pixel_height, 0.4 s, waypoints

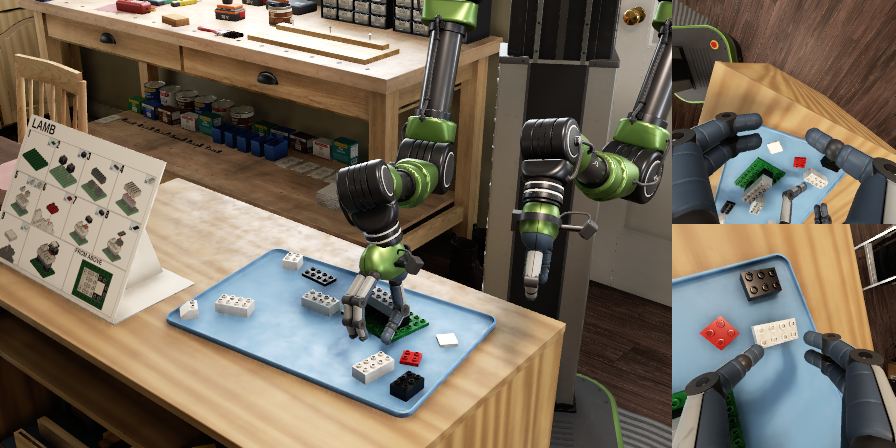R 54 760 1183, -18 84 -51, -74 -46 -49, 44, tips 0 -31 146, 12 30 147, -12 30 147. L 307 693 1197, 0 100 0, -30 0 -95, 42, tips 0 30 130, 12 -29 131, -12 -29 131. Base. Camera 827, 0 43 90, 100 1 0

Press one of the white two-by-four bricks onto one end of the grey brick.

R372328081520582455501t500501499i500500500m500499500 L532289134500499500500t500500500i500500500m500500500 B500500500
